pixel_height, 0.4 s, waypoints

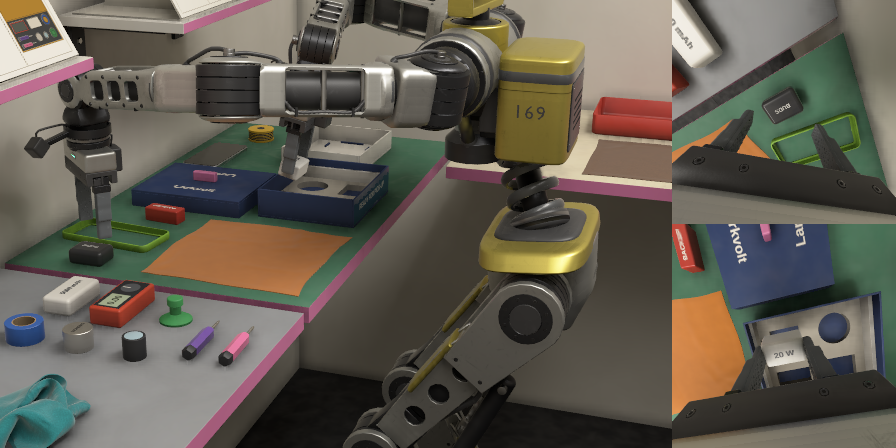R -68 553 1827, -19 98 7, 32 0 95, 51. L -364 577 1590, 0 100 0, -48 0 87, 82. Base. Camera 639, 0 34 94, 100 0 0

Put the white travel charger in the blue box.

R295172066500500500495 L094220063 B500500500
